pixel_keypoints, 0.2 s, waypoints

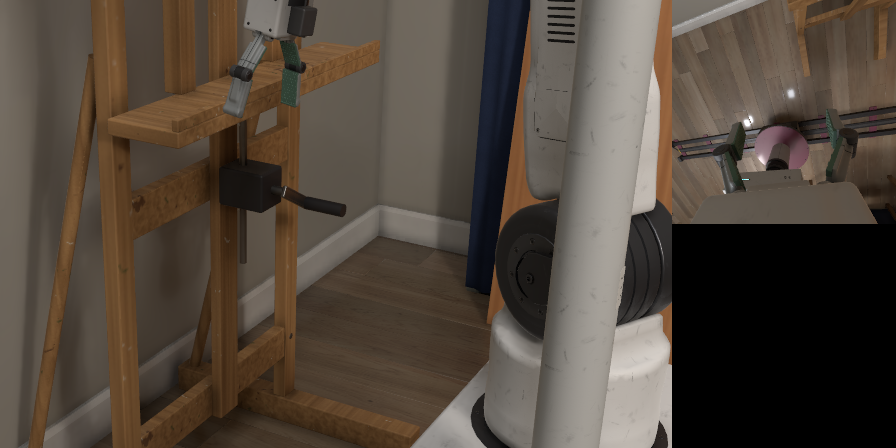R -96 -152 1430, -19 92 33, 52 -20 83, 111. Camera 1284, 3 -93 -37

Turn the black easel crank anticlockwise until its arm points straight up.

R520276596455378596500389583
